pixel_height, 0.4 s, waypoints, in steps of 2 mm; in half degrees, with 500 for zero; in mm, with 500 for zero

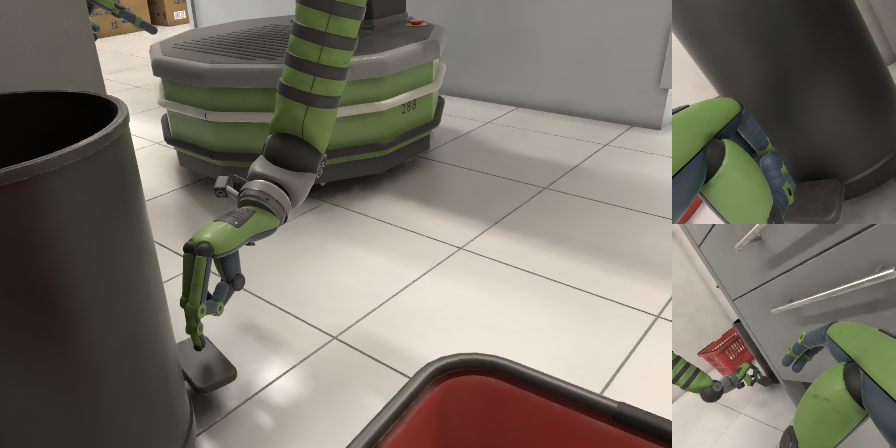R -379 152 1087, 75 47 -46, -44 -15 -88, 118, tips 15 -28 141, 23 110 144, 6 110 144. L -170 406 543, -22 86 -46, 37 51 78, 0, tips 22 -47 91, 14 -45 146, 6 -33 82. Camera 475, -2 45 89, 100 5 0

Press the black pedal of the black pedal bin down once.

R122029161 L214274064500500500500t500501500i499502497m500500500
